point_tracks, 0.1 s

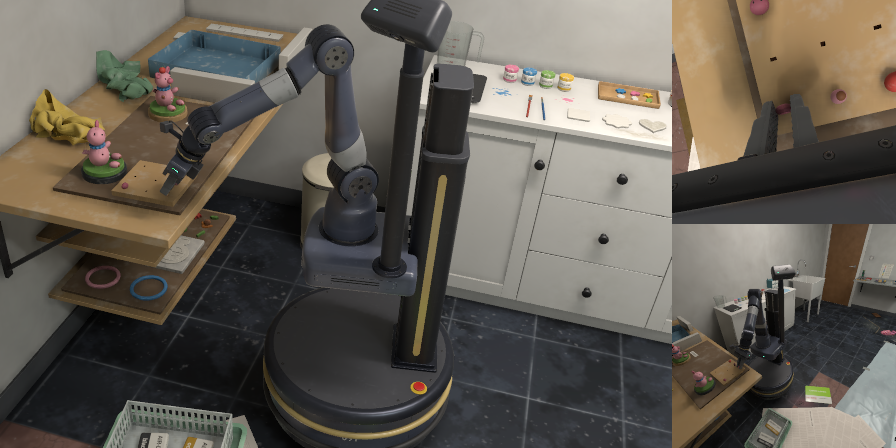R -421 -92 1914, -53 62 59, 24 -55 80, 17. Base. Camera 1095, 5 -82 -57
0: (186.5, 154.1, 1.844)
1: (163.5, 190.0, 1.899)
2: (169.6, 182.5, 1.929)
base: (0.000, 0.000, 0.000)

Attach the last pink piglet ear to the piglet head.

0: (183.6, 145.3, 1.829)
1: (161.1, 181.1, 1.887)
2: (166.6, 174.1, 1.913)
